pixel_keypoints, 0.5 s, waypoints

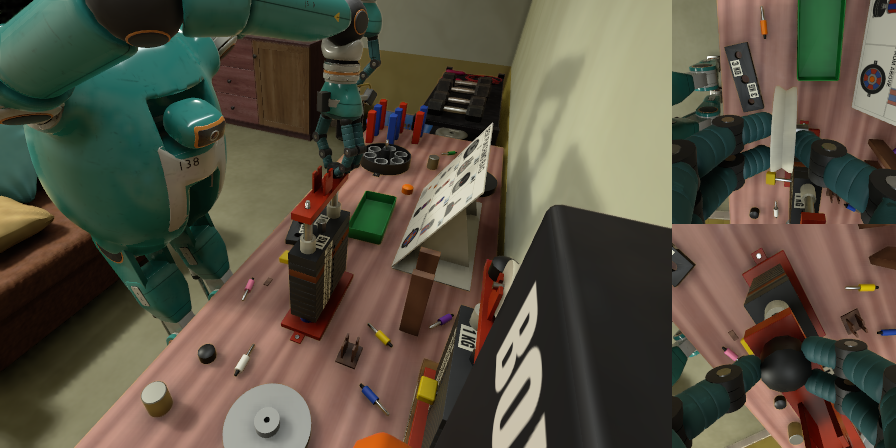R 0 -112 674, -6 86 50, 67 40 -62, 23, tips 0 -21 145, 12 19 146, -12 20 146. L 40 -319 789, -8 79 60, 92 29 -26, 9, tips 0 12 145, 12 -13 146, -12 -13 146. Base. Camera 623, 4 -80 -60

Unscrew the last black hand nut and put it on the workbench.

R503311493491410471506409525t500517493i500489496m500489496 L523188498521283499513281497t500485493i500512495m500511496 B499500500
